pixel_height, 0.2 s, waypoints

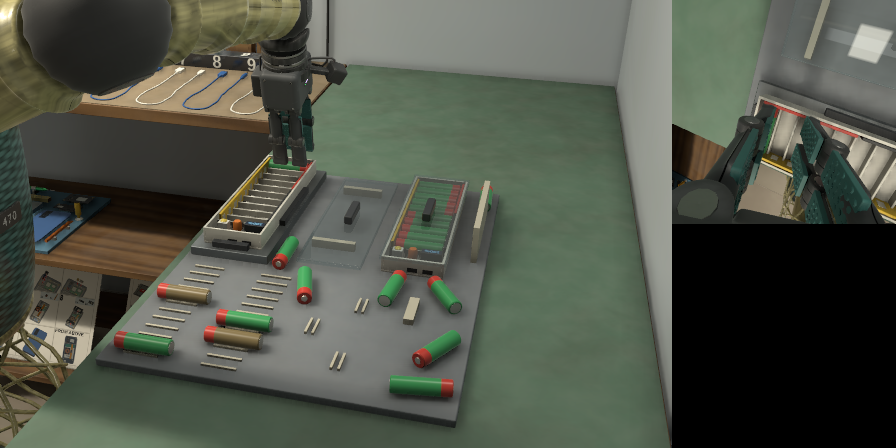R -58 457 1185, 6 96 26, -24 26 -94, 29. Camera 541, 1 44 90, 100 -1 0

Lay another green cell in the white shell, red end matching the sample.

R301156085499499500500
